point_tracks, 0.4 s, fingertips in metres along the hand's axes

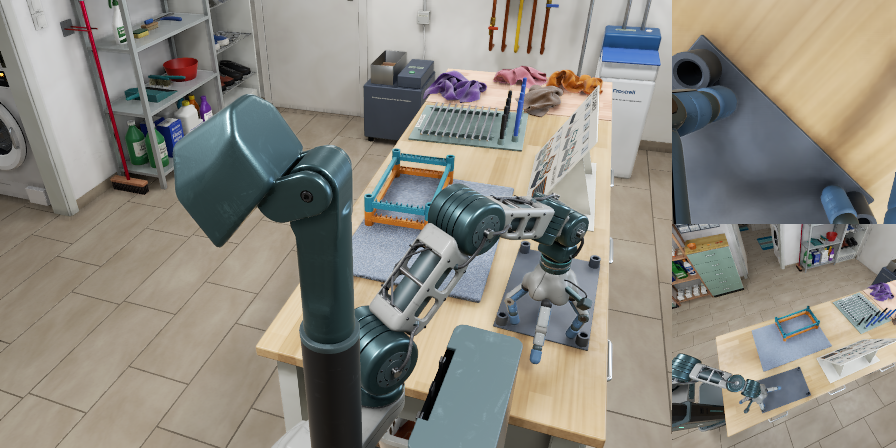R 450 219 1288, 4 84 54, -92 -19 36, 96, tips 0 -58 158, 124 0 138, 0 57 158, -124 0 138. Base. Camera 1812, -4 -84 -55
0: (550.3, 280.4, 1.223)
1: (569.6, 330.4, 1.268)
2: (514.1, 317.0, 1.309)
3 thumb: (0.000, -0.058, 0.158)
4 index: (0.124, 0.000, 0.138)
5 middle: (0.000, 0.057, 0.158)
6 ring: (-0.124, 0.000, 0.138)
base: (0.000, 0.000, 0.000)

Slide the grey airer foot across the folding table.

0: (549.5, 280.3, 1.223)
1: (584.8, 334.5, 1.256)
2: (498.9, 313.1, 1.322)
3 thumb: (0.000, -0.094, 0.155)
4 index: (0.124, 0.000, 0.139)
5 middle: (0.000, 0.094, 0.155)
6 ring: (-0.124, 0.000, 0.139)
